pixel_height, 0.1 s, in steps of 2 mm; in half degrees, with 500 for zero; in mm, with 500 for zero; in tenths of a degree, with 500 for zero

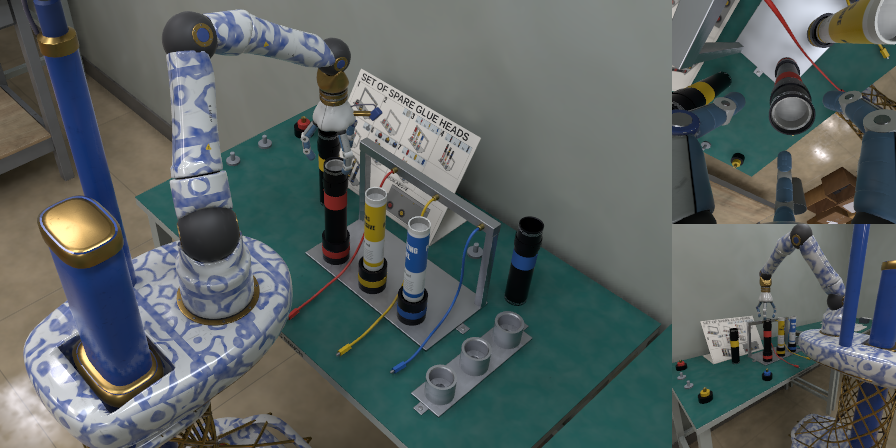R -7 1097 1414, 2 100 0, -58 1 -82, 88, tips 0 -52 146, 46 25 147, -45 27 147. Base. Camera 2132, 0 68 73, 100 0 0

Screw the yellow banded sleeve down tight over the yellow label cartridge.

R335145524499470500501t500499501i500501500m499500500 B500500500
